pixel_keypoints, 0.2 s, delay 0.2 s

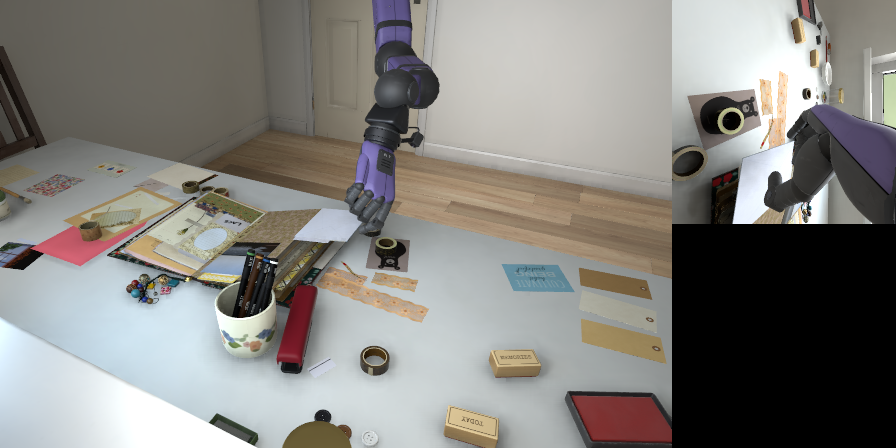R 36 -9 838, -52 69 50, 22 67 -71, 32, tips 15 12 110, 15 83 111, 6 36 87, -9 32 78, -18 32 71. Base. Camera 511, -1 -85 -52

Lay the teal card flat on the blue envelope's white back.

R566383466t500500500i500500500m500500500r500500500l501500500
